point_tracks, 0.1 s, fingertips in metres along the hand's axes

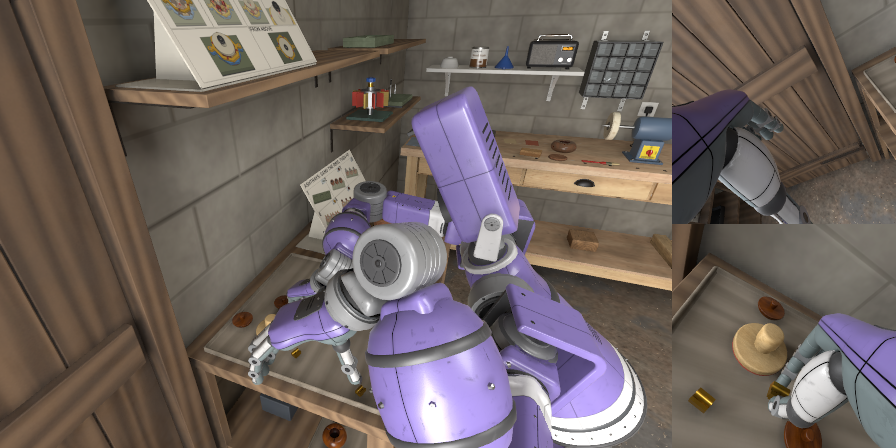R -87 248 955, 1 87 48, -82 -27 51, 3, tips 15 35 124, 16 60 125, 7 45 63, -10 43 55. L -34 186 470, 2 87 49, 98 9 -20, 96, tips 15 12 123, 21 -106 124, 4 -106 125, -13 -107 122. Base. Camera 1592, -2 -87 -49
0: (299.0, 281.1, 0.897)
1: (305.1, 319.3, 0.949)
2: (298.5, 315.8, 0.960)
3 thumb: (0.015, 0.035, 0.124)
4 index: (0.016, 0.060, 0.125)
5 middle: (0.007, 0.045, 0.063)
6 ring: (-0.010, 0.043, 0.055)
10: (302.5, 294.5, 0.411)
11: (352.7, 374.4, 0.458)
12: (266.5, 359.3, 0.482)
13 thumb: (0.015, 0.012, 0.123)
14 index: (0.021, -0.106, 0.124)
15 middle: (0.004, -0.106, 0.125)
16 ring: (-0.013, -0.107, 0.122)
base: (0.000, 0.000, 0.000)

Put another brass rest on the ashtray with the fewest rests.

0: (307.2, 265.7, 0.939)
1: (312.0, 303.1, 0.991)
2: (307.0, 299.8, 1.003)
3 thumb: (0.016, 0.045, 0.121)
4 index: (0.018, 0.050, 0.122)
5 middle: (0.007, 0.044, 0.063)
6 ring: (-0.010, 0.043, 0.056)
10: (302.6, 294.3, 0.412)
11: (352.8, 374.2, 0.458)
12: (266.6, 359.2, 0.482)
